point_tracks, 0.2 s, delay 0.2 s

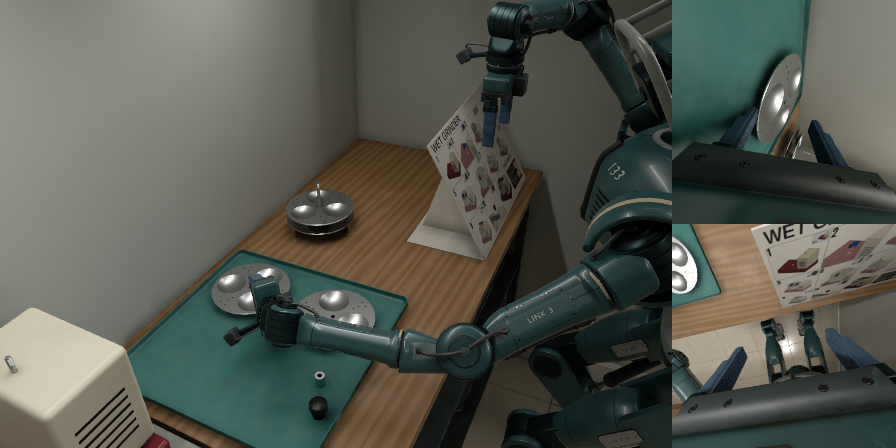R 321 -191 1133, 5 83 55, 48 -50 72, 110. L -158 149 1162, -33 -11 94, -20 -96 -18, 72. Base. Camera 809, -5 -83 -55
0: (502.6, 68.6, 1.067)
1: (486.5, 140.6, 1.087)
2: (504.3, 115.6, 1.180)
10: (271.4, 310.6, 1.049)
11: (252.8, 274.7, 1.153)
12: (263.0, 316.6, 1.170)
base: (0.000, 0.000, 0.000)

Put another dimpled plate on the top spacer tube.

10: (271.3, 310.6, 1.051)
11: (255.0, 284.0, 1.158)
12: (260.8, 307.6, 1.168)
